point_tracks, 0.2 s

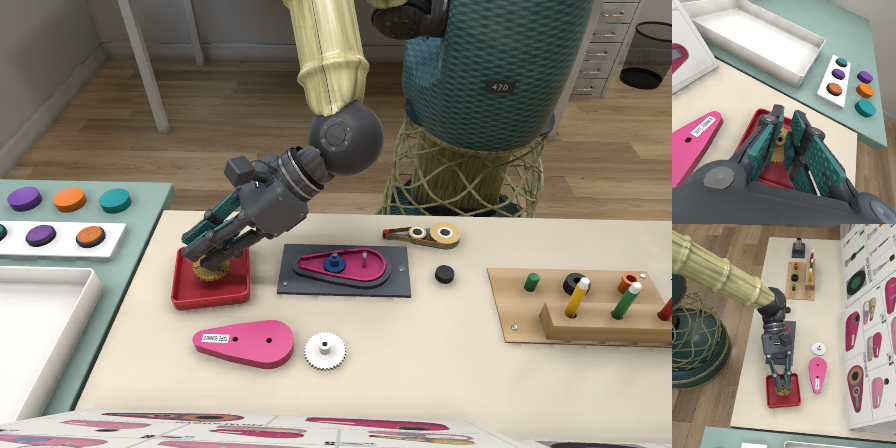R -168 30 613, -78 56 29, -23 -68 70, 13. Camera 1311, -1 -72 -69
0: (273.9, 192.9, 0.579)
1: (205.4, 255.6, 0.602)
2: (204.5, 237.6, 0.625)

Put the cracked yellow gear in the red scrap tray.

0: (275.4, 203.5, 0.590)
1: (207.9, 261.0, 0.617)
2: (207.3, 250.0, 0.631)
